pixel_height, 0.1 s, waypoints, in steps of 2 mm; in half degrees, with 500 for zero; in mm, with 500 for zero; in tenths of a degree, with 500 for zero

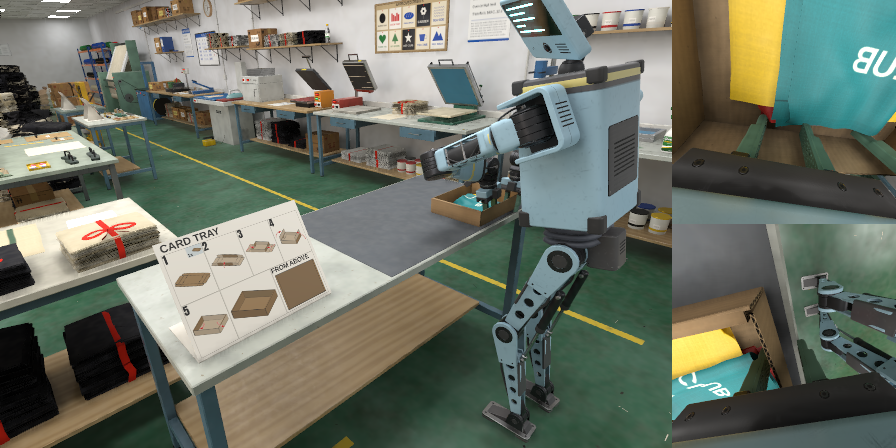R 710 654 1610, -15 98 -12, 65 0 -76, 37. L 601 651 1546, 17 99 1, 75 -14 65, 46. Base. Camera 1474, -2 40 92, 100 5 0

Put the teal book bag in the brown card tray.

R510207409500500499500 L489213412500500500501 B500501500
